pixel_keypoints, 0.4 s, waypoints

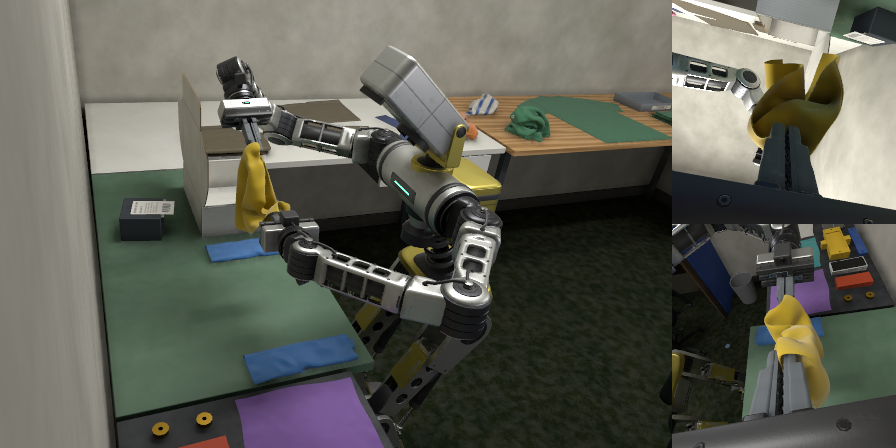R -179 -169 1270, 31 90 -30, -87 15 -46, 3. L -126 -17 1206, -34 -40 85, -94 8 -33, 2. Base. Camera 895, 11 -86 -50

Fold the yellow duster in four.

R414335512431405522418406520 L462466461437456469449455472 B500500500
